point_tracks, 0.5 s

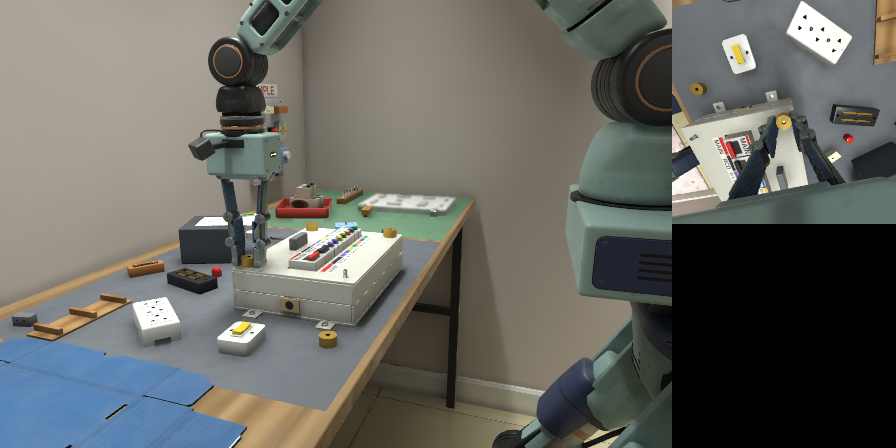R -135 44 778, 1 97 23, -95 -6 30, 23. Base. Camera 1093, -2 -97 -23
0: (243.9, 174.2, 0.750)
1: (260.5, 252.3, 0.772)
2: (235.5, 250.0, 0.785)
base: (0.000, 0.000, 0.000)

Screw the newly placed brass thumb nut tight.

0: (244.3, 175.0, 0.750)
1: (248.0, 255.0, 0.763)
2: (249.0, 248.9, 0.794)
